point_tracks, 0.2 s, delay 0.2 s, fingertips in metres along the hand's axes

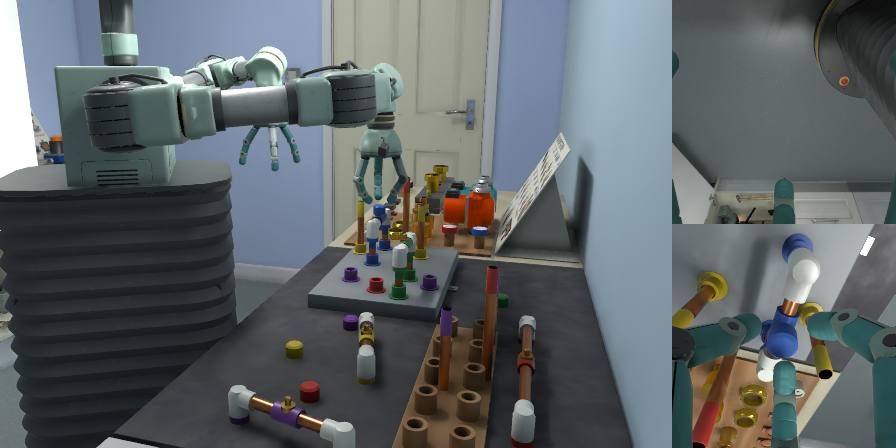R 96 -61 1300, 0 97 25, -87 -12 48, 38, tips 0 -26 146, 23 13 146, -23 14 146. L -167 -162 1527, 0 97 25, 21 24 -95, 142, tips 0 82 147, 71 -41 147, -71 -41 147. Base. Camera 441, 0 -97 -25
0: (379.4, 140.7, 1.270)
1: (390.5, 196.8, 1.286)
2: (366.8, 194.1, 1.314)
3 thumb: (0.000, -0.026, 0.146)
4 index: (0.023, 0.013, 0.146)
5 middle: (-0.023, 0.014, 0.146)
10: (269.1, 113.0, 1.497)
11: (274.0, 164.9, 1.450)
12: (267.3, 155.9, 1.603)
13 thumb: (0.000, 0.082, 0.147)
14 index: (0.071, -0.041, 0.147)
15 middle: (-0.071, -0.041, 0.147)
base: (0.000, 0.000, 0.000)

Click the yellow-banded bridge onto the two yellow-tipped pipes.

0: (376.5, 142.2, 1.160)
1: (390.7, 203.2, 1.178)
2: (361.0, 200.6, 1.202)
3 thumb: (0.000, -0.029, 0.146)
4 index: (0.025, 0.014, 0.146)
5 middle: (-0.026, 0.016, 0.146)
10: (269.1, 113.0, 1.495)
11: (274.0, 165.0, 1.449)
12: (267.4, 155.9, 1.602)
